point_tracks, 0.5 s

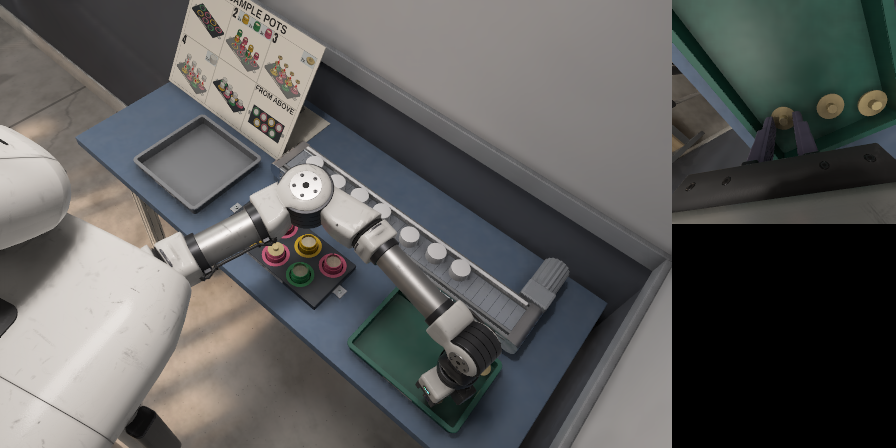R 190 315 990, -9 56 82, 85 -39 36, 24. Base. Camera 1004, 8 -57 -82
0: (453.8, 370.2, 0.891)
1: (427.1, 397.4, 0.982)
2: (445.6, 385.4, 0.998)
base: (0.000, 0.000, 0.000)

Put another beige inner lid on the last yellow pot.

0: (453.6, 370.8, 0.892)
1: (431.9, 394.7, 0.987)
2: (440.5, 389.2, 0.994)
